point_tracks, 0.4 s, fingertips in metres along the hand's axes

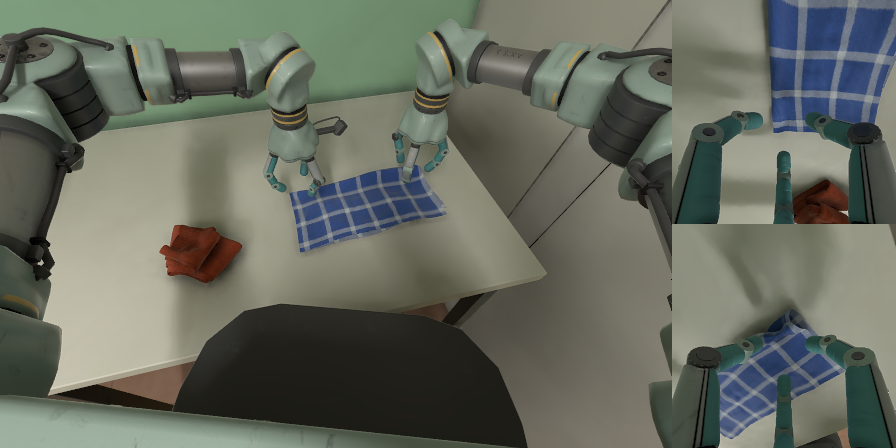R 169 -126 666, 0 60 80, 57 66 -49, 55, tips 0 -36 147, 31 18 147, -31 18 146. L -77 -88 636, 0 60 80, 75 53 -40, 56, tips 0 36 146, 31 -18 146, -31 -18 146. Base. Camera 1309, 0 -60 -80
0: (424.3, 118.4, 0.570)
1: (399.8, 156.4, 0.685)
2: (423.4, 175.8, 0.648)
3 thumb: (0.000, -0.036, 0.147)
4 index: (0.031, 0.018, 0.147)
5 middle: (-0.031, 0.018, 0.146)
10: (291.8, 133.7, 0.539)
11: (311.2, 190.0, 0.621)
12: (286.1, 172.8, 0.651)
13 thumb: (0.000, 0.036, 0.146)
14 index: (0.031, -0.018, 0.146)
15 middle: (-0.031, -0.018, 0.146)
base: (0.000, 0.000, 0.000)

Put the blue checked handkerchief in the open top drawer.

0: (410.3, 137.6, 0.533)
1: (396.7, 172.2, 0.651)
2: (401.3, 198.4, 0.607)
3 thumb: (0.000, -0.035, 0.147)
4 index: (0.030, 0.018, 0.147)
5 middle: (-0.031, 0.017, 0.147)
10: (322.6, 125.5, 0.552)
11: (339.8, 179.4, 0.637)
12: (309.7, 167.2, 0.659)
14 index: (0.030, -0.018, 0.146)
15 middle: (-0.032, -0.019, 0.146)
